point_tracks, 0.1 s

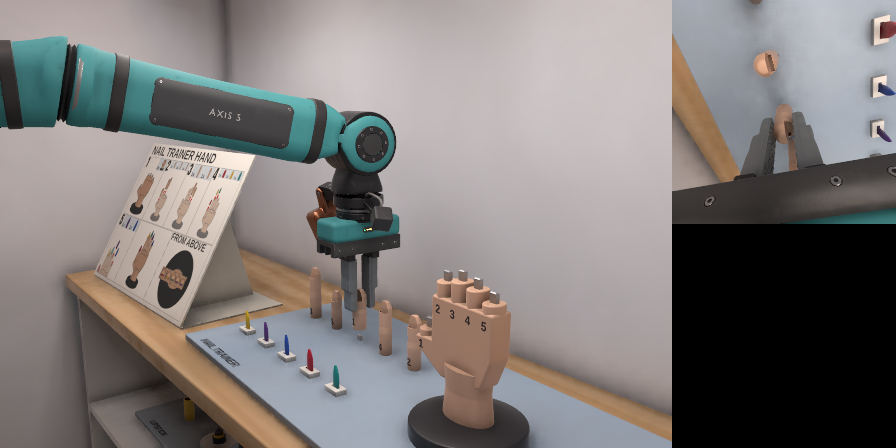R 34 108 952, 2 98 19, -85 12 -52, 19. Camera 363, -2 -98 -19
0: (357.6, 216.1, 0.929)
1: (369.9, 296.5, 0.962)
2: (347.1, 301.4, 0.942)

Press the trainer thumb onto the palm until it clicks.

0: (361.0, 179.8, 0.904)
1: (368.0, 264.7, 0.932)
2: (356.0, 266.9, 0.922)
